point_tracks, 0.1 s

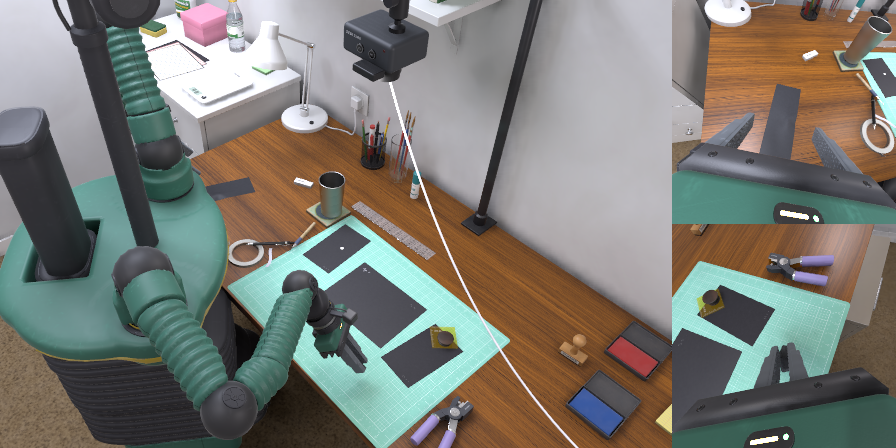R 54 317 1350, 49 72 50, -26 66 -71, 14. L -430 -184 1761, 55 44 71, 36 64 -67, 99. Base. Camera 1223, 2 -72 -69
0: (333.0, 329.1, 1.290)
1: (360.6, 356.0, 1.362)
2: (357.2, 368.5, 1.338)
10: (159.6, 139.6, 1.676)
11: (194.4, 173.0, 1.721)
12: (186.4, 150.0, 1.801)
base: (0.000, 0.000, 0.000)

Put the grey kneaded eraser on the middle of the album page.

0: (333.8, 325.5, 1.297)
1: (361.0, 352.2, 1.370)
2: (358.2, 364.0, 1.346)
10: (159.6, 139.6, 1.676)
11: (194.3, 173.0, 1.721)
12: (186.4, 150.0, 1.801)
